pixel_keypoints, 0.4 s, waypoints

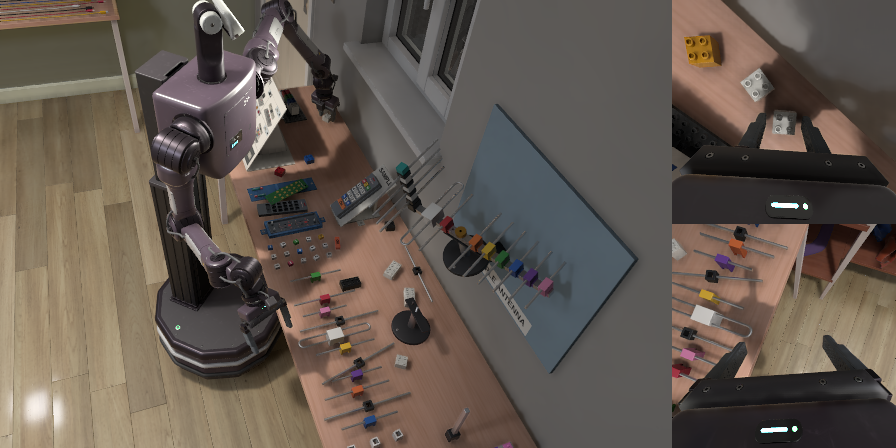R -175 305 1533, 26 86 43, -70 48 -53, 110. L -37 -459 2382, 7 50 87, 83 45 -33, 50. Base. Camera 1448, 9 -68 -73

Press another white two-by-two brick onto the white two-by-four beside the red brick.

R421612499453645500417686500 L488308500494340502487335498 B500500500
